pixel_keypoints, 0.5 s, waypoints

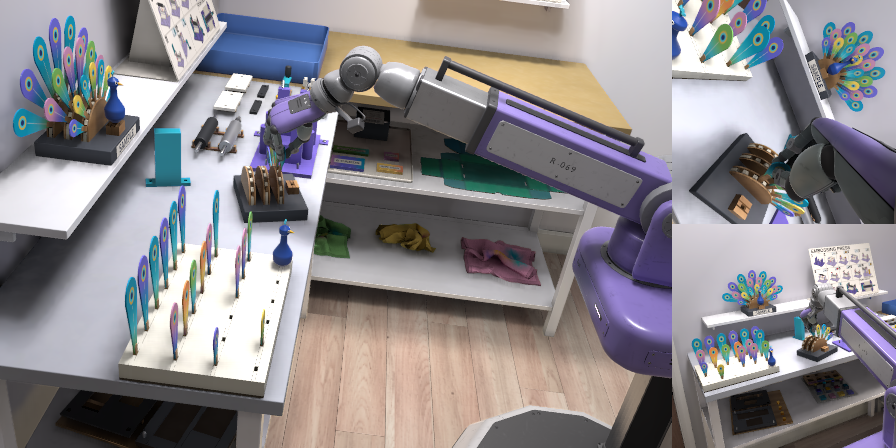R -100 -136 1364, -20 59 78, -96 3 -27, 0, tips 15 41 121, 24 53 121, 6 53 122, -8 29 64, -17 31 56. Base. Camera 698, 11 -85 -51

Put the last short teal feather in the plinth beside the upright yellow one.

R455332508451398507441399507t502514494i498494497m500494497r500500500l500500501 B500500500
